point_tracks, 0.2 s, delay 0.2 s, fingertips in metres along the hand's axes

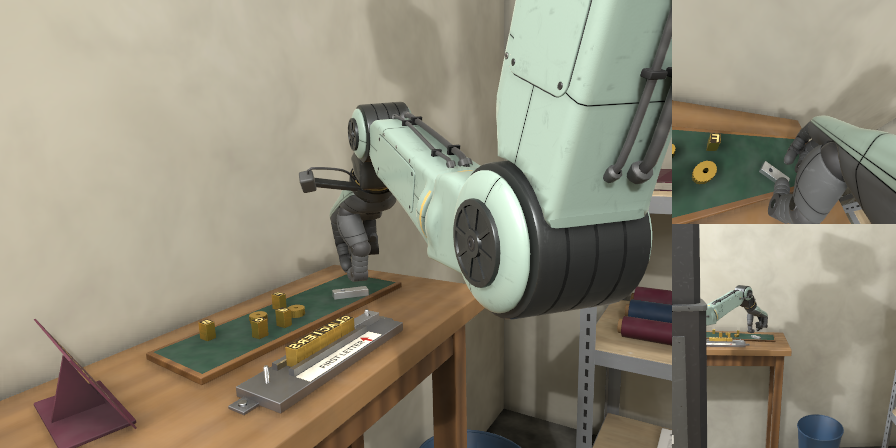R 26 83 822, 5 97 23, -19 -22 96, 12, tips 22 34 129, 23 79 130, 8 52 89, -13 48 80. Base. Camera 285, -6 -98 -19
0: (348.2, 200.7, 0.794)
1: (353.6, 278.8, 0.807)
2: (349.0, 272.4, 0.837)
3 thumb: (0.022, 0.034, 0.129)
4 index: (0.023, 0.079, 0.130)
5 middle: (0.008, 0.052, 0.089)
6 ring: (-0.013, 0.048, 0.080)
base: (0.000, 0.000, 0.000)

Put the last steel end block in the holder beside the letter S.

0: (347.8, 201.3, 0.799)
1: (353.3, 278.8, 0.812)
2: (349.3, 272.3, 0.843)
3 thumb: (0.022, 0.034, 0.128)
4 index: (0.023, 0.078, 0.130)
6 ring: (-0.013, 0.048, 0.079)
